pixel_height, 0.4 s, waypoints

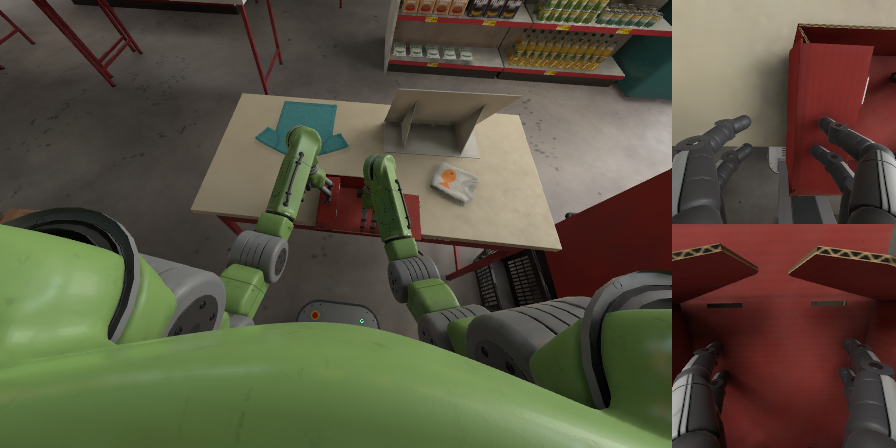R 123 756 406, 0 100 0, -11 0 -99, 126, tips 18 -74 146, 18 74 147, -18 74 146, -18 -74 146. L -76 687 434, 3 100 -1, 99 -3 -11, 74, tips 18 46 147, 18 -45 146, -18 -45 147, -18 40 146. Base. Camera 770, 0 91 42, 100 0 0

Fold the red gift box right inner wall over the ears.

R367213003500500500491t500502501i500498501m500498501r500501501 L320198068496499471501t500500501i500500500m500500500r500512501 B500500500
